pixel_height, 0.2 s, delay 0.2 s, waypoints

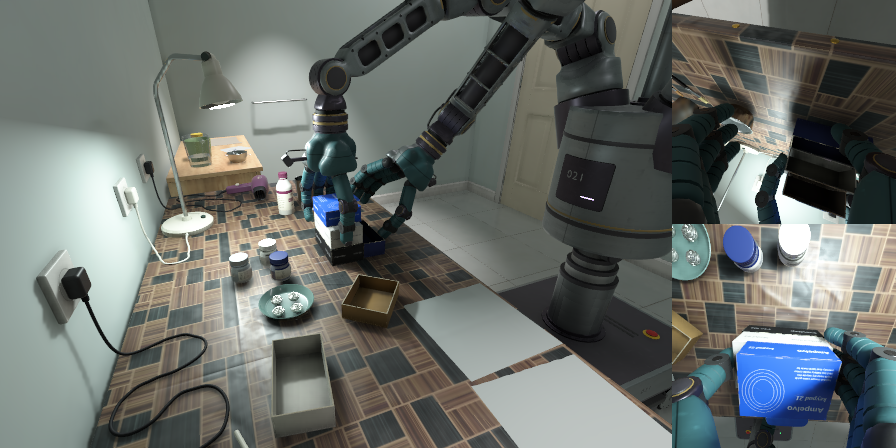R -26 365 808, -3 100 -1, -40 0 92, 145, tips 0 -91 231, 37 78 235, 0 82 234, -37 79 234. L 91 395 938, -65 76 2, 31 29 -90, 161, tips 0 96 232, 37 -94 235, 0 -93 235, -37 -93 235. Camera 453, -2 42 91, 100 4 0

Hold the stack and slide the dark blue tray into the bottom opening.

R331220088500500500484t500503500i500499500m500496500r500498500 L356212060496502498500t500500500i500500500m500501500r500500500
